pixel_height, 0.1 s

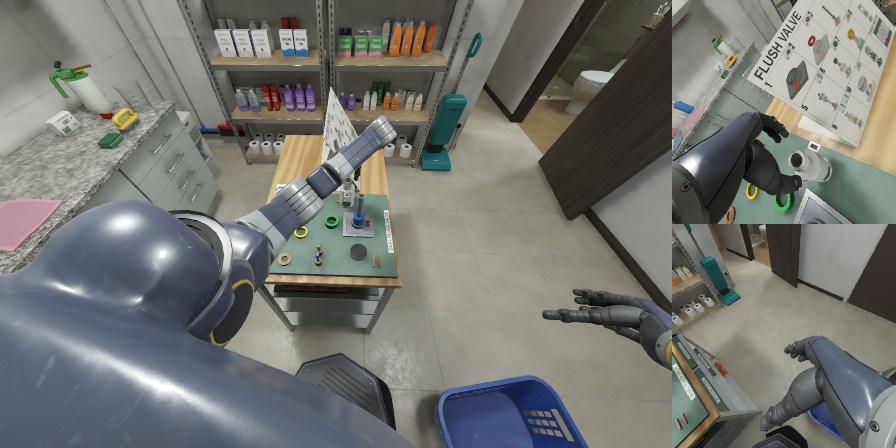R 426 425 127, -39 80 45, 90 23 37, 96, tips 15 -12 123, 21 106 124, 4 106 125, -13 107 122, -28 104 102. L 37 545 637, 0 100 0, 78 0 -63, 61, tips 15 -8 125, 24 -85 126, 6 -85 125, -10 -40 66, -22 -39 60. Head 32 53. Camera 726, -1 80 60, 100 1 0

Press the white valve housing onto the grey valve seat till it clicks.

R567304301500500500500 L346173177500500500501t500500500i500500500m500501500r500500500l500500500
